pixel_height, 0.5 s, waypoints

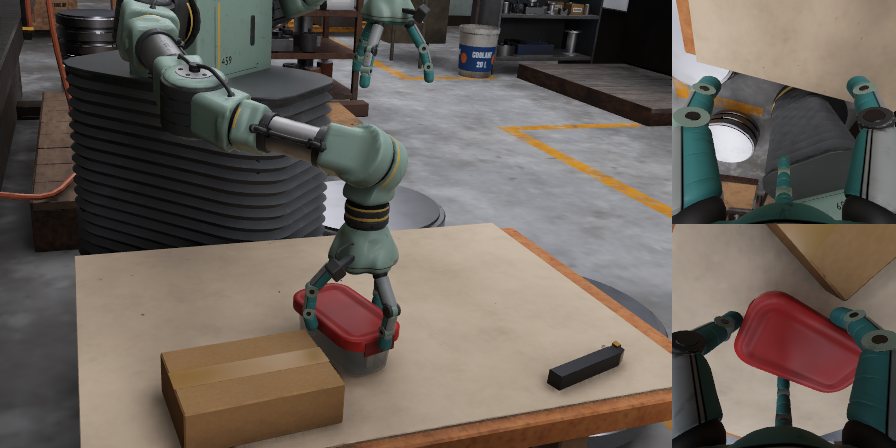R 61 514 919, 0 100 -1, -56 1 83, 109, tips 0 -59 147, 57 31 147, -56 31 147. L 99 241 1338, 0 100 0, -44 0 -90, 142, tips 0 82 147, 71 -41 147, -71 -41 147. Camera 580, 2 37 93, 100 -6 0

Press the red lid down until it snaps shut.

R356307085500500500514t500490500i504504500m494504500 L383072339500500500500
